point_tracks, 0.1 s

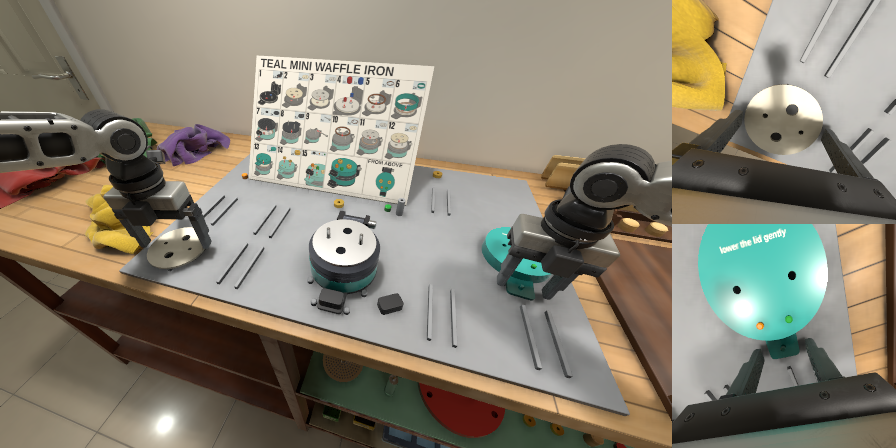R 318 101 445, 0 74 67, 92 26 -29, 58. L -311 31 511, 0 74 67, 100 2 -2, 110. Base. Head 1 42. Camera 404, 0 -74 -67
0: (565.7, 231.2, 0.365)
1: (498.8, 275.6, 0.457)
2: (551.5, 290.6, 0.434)
10: (143.7, 187.4, 0.431)
11: (207.1, 239.9, 0.510)
12: (140.3, 238.7, 0.513)
base: (0.000, 0.000, 0.000)
head: (0.018, 0.733)

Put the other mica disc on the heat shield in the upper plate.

0: (563.0, 234.8, 0.370)
1: (497.2, 278.1, 0.461)
2: (549.3, 293.1, 0.439)
10: (145.6, 191.0, 0.436)
11: (208.2, 242.4, 0.515)
12: (142.0, 241.2, 0.517)
